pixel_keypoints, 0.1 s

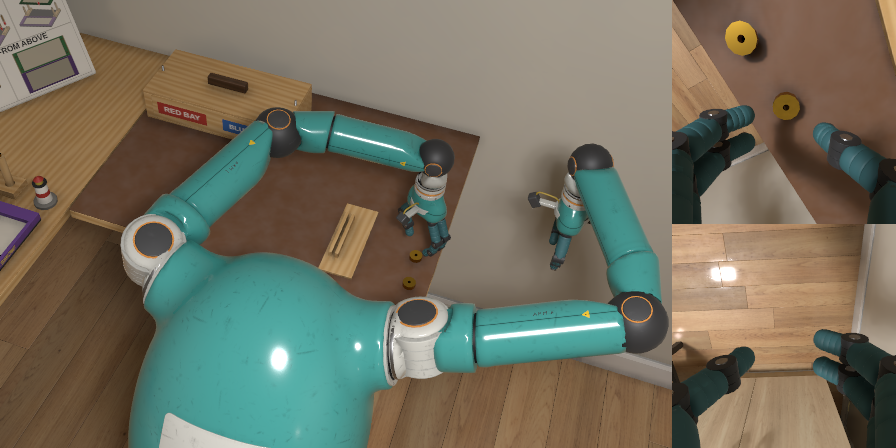R 427 53 1544, -3 66 75, 32 -71 63, 44, tips 0 -31 145, 12 30 147, -12 30 146. L 177 31 1679, -4 66 75, -65 -58 48, 43, tips 0 31 145, 12 -30 146, -12 -30 146. Base. Camera 1349, 4 -66 -75

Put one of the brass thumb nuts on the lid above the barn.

R734477500i500500500m500500500 L590463501571507502595536500t500501500i500500500m500500500 B500500500
